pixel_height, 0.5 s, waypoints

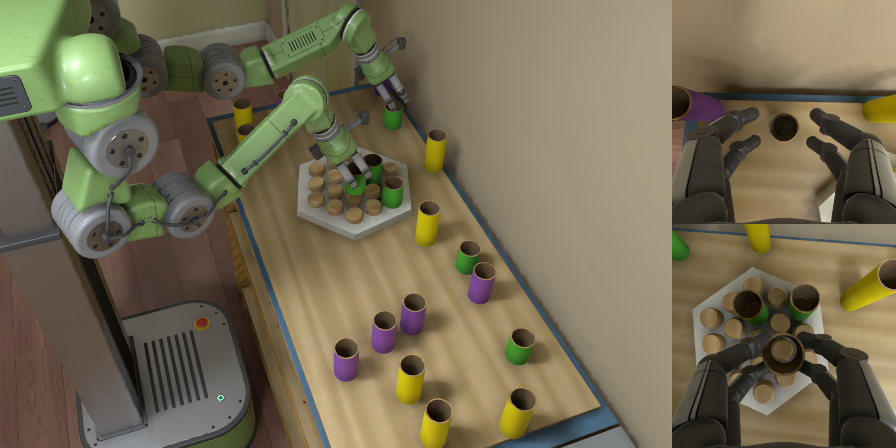R 39 1035 1107, 39 91 17, 42 -2 -91, 28, tips 19 -22 146, 18 22 146, -18 22 146, -18 -22 146. L 142 1056 1410, 44 89 15, 33 0 -94, 56, tips 19 36 147, 18 -36 147, -18 -36 146, -18 36 146. Base. Camera 1165, 0 74 68, 100 0 0

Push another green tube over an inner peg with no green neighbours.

R353176113500499501485t500511496i500485495m500485495r500513496 L392096103500500500501t500500500i500499500m500500500r500500500 B500500500
